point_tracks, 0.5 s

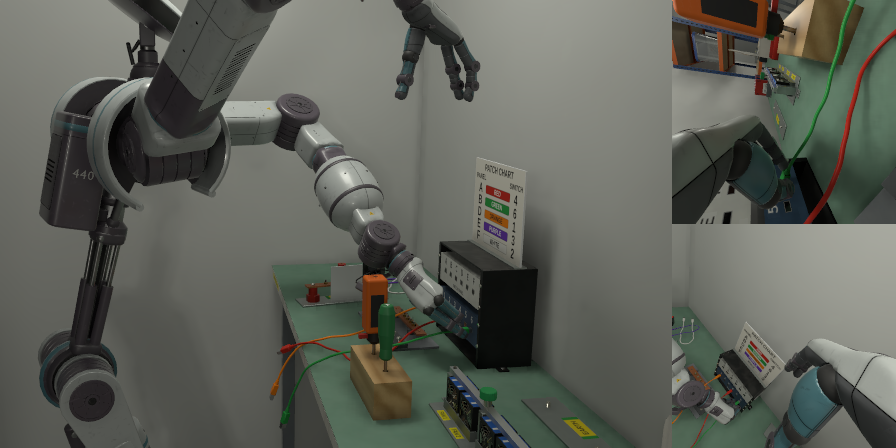R 182 -249 1341, -2 98 19, 86 -8 50, 119, tips 21 -14 152, 30 130 154, 6 130 155. L 263 222 1545, 73 65 24, -18 -16 97, 5, tips 21 -41 153, 25 -77 155, 9 -55 80. Base. Camera 1470, 2 -98 -19
0: (435.1, 23.3, 1.318)
1: (401.9, 89.4, 1.306)
2: (461.1, 90.1, 1.375)
3: (0.021, -0.014, 0.152)
4: (0.030, 0.130, 0.154)
5: (0.006, 0.130, 0.155)
10: (418.2, 291.5, 1.517)
11: (455.2, 324.6, 1.557)
12: (459.1, 328.0, 1.533)
13: (0.021, -0.041, 0.153)
14: (0.025, -0.077, 0.155)
15: (0.009, -0.055, 0.080)
base: (0.000, 0.000, 0.000)

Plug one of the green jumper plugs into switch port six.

0: (435.1, 23.5, 1.318)
1: (401.9, 89.6, 1.306)
2: (461.2, 90.3, 1.376)
10: (418.2, 291.6, 1.517)
11: (455.4, 325.1, 1.555)
12: (458.6, 327.8, 1.536)
13: (0.021, -0.046, 0.153)
14: (0.024, -0.069, 0.155)
15: (0.009, -0.054, 0.093)
